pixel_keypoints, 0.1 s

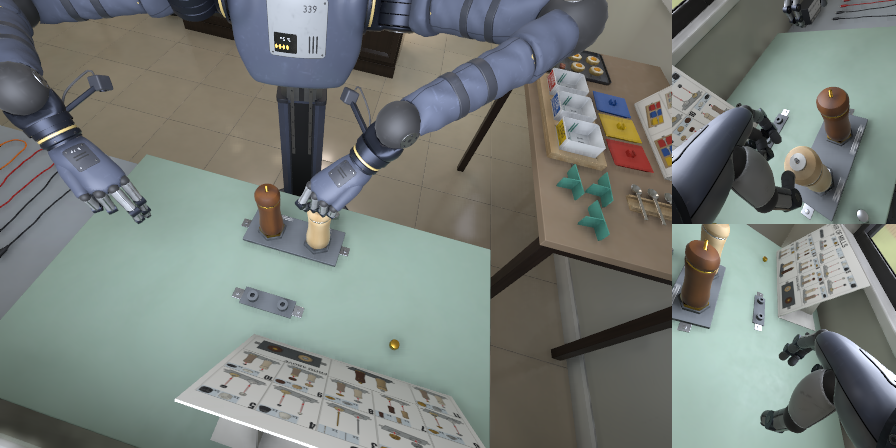R -393 -40 610, -9 55 83, 77 56 -30, 68, tips 15 5 125, 24 88 126, 7 88 125, -10 40 66, -21 39 60. L -28 -45 653, -17 37 91, 82 -47 34, 23, tips 16 -20 106, 16 -73 108, 6 -43 74, -10 -40 66, -22 -40 59. Base. Camera 711, 9 -55 -83

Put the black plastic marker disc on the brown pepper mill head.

R259398500281449499306485501t500500500i500500500m500500500r500500500l500500500 L495415484496454489476470485t500500500i500500500m500500500r500500500l501501501 B500500500
